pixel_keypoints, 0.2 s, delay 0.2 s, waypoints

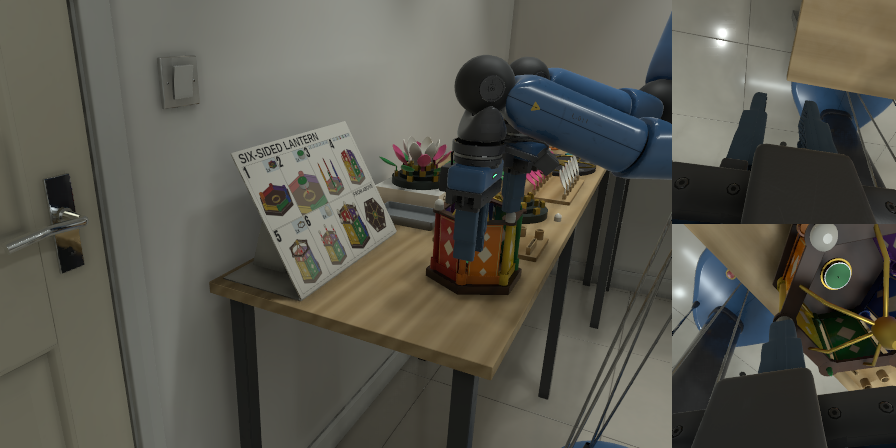R 321 -35 1013, 0 94 34, -49 -30 82, 0. L 189 32 786, -1 94 34, 51 -29 81, 31. Base. Camera 489, 0 -94 -34

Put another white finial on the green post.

R687348518684447514674442518 L638410500635523500624541501 B500500500
